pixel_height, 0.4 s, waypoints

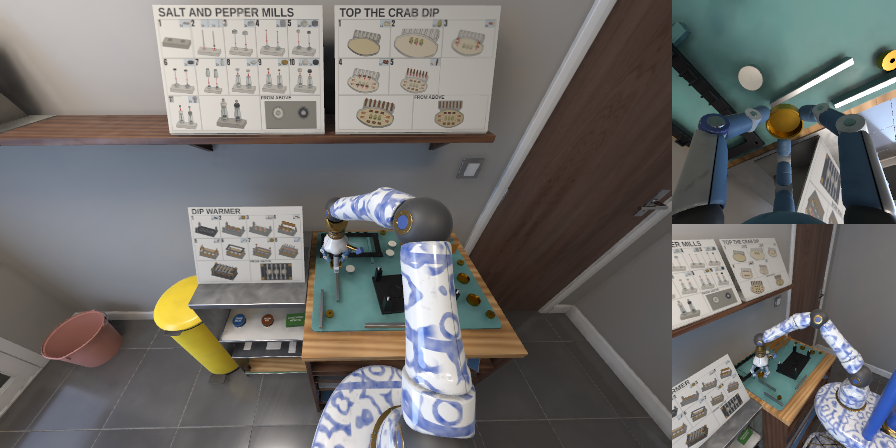R 1 658 545, 0 100 1, -86 0 -50, 39, tips 0 -27 146, 24 14 146, -24 14 146. Base. Camera 755, 0 65 76, 100 0 0

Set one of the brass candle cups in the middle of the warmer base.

R380263136500505500485t500509497i489493496m511493496 B500500500
